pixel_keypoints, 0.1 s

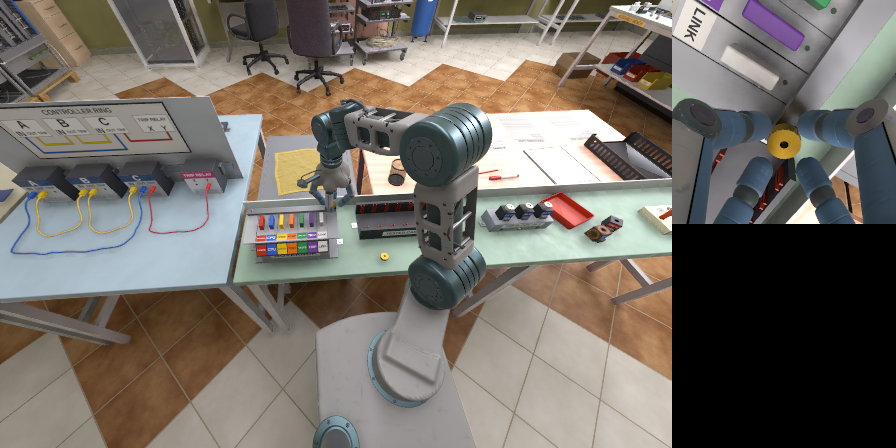R -12 -72 762, 0 59 81, 14 -80 58, 35, tips 0 -27 157, 27 0 158, 0 27 157, -26 0 157. Base. Camera 738, 0 -59 -81

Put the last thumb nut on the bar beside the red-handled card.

R496418479496473477498451486t500500500i500500500m500500500r500500500 B500500500
